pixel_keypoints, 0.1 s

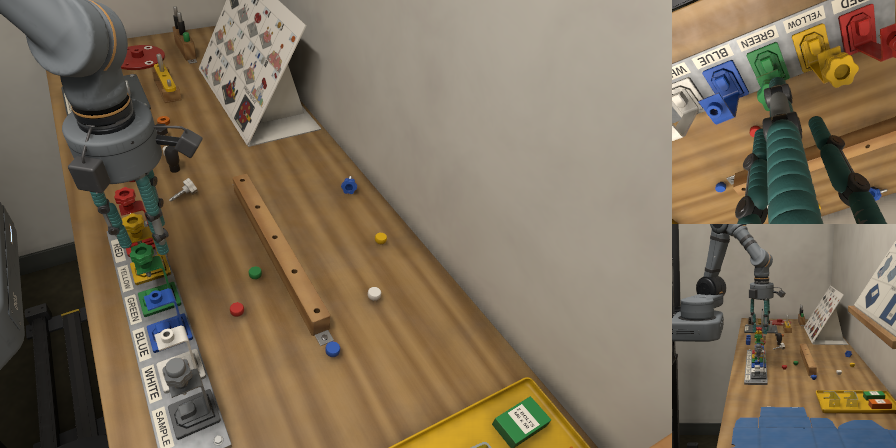R -275 14 719, -3 70 72, -76 -49 44, 50. Base. Camera 672, 4 -73 -69

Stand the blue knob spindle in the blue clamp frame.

R320408522361504541320485516 B500500500
